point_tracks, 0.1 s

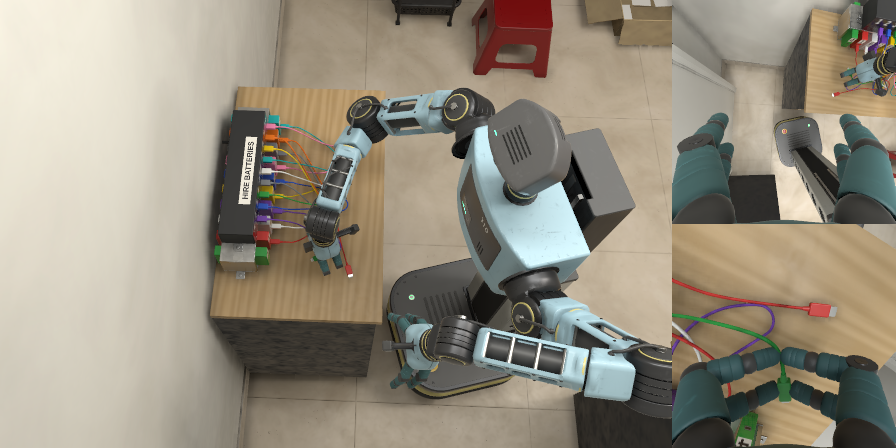R -28 85 1694, 1 40 92, 37 85 -37, 0, tips 19 -10 108, 19 5 108, -19 12 107, -19 -12 107. L 132 251 1287, -32 25 91, -1 -97 25, 112, tips 19 66 131, 19 -66 131, -19 -66 131, -19 66 131. Base. Camera 2435, -1 -40 -92
0: (323.1, 238.0, 1.584)
1: (323.1, 252.0, 1.698)
2: (325.9, 258.6, 1.690)
3: (0.019, -0.010, 0.108)
4: (0.019, 0.005, 0.108)
5: (-0.019, 0.012, 0.107)
6: (-0.019, -0.012, 0.107)
10: (428.7, 344.8, 1.177)
11: (400.1, 316.0, 1.303)
12: (402.7, 383.2, 1.270)
13: (0.019, 0.066, 0.131)
14: (0.019, -0.066, 0.131)
15: (-0.019, -0.066, 0.131)
16: (-0.019, 0.066, 0.131)
base: (0.000, 0.000, 0.000)

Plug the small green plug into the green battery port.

0: (316.7, 241.9, 1.581)
1: (317.9, 255.4, 1.695)
2: (319.2, 262.5, 1.687)
3: (0.019, -0.006, 0.105)
4: (0.019, -0.003, 0.102)
5: (-0.019, 0.007, 0.104)
6: (-0.019, -0.006, 0.104)
10: (428.7, 344.8, 1.177)
11: (400.1, 316.0, 1.303)
12: (402.6, 383.2, 1.270)
